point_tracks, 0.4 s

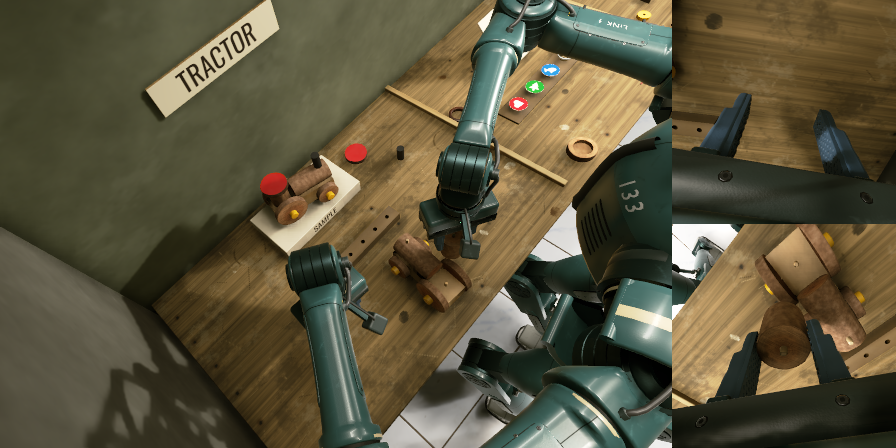R 206 26 740, 16 48 86, -95 30 2, 41. L 6 158 708, 15 48 87, -75 63 -22, 58. Base. Camera 827, -16 -48 -86
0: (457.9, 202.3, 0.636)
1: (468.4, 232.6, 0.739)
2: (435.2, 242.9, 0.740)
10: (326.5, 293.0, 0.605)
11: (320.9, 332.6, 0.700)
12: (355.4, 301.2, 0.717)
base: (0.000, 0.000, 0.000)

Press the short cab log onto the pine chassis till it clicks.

0: (462.6, 218.0, 0.625)
1: (469.3, 246.3, 0.729)
2: (442.2, 257.2, 0.727)
10: (326.8, 292.6, 0.605)
11: (321.1, 332.3, 0.700)
12: (355.6, 300.9, 0.717)
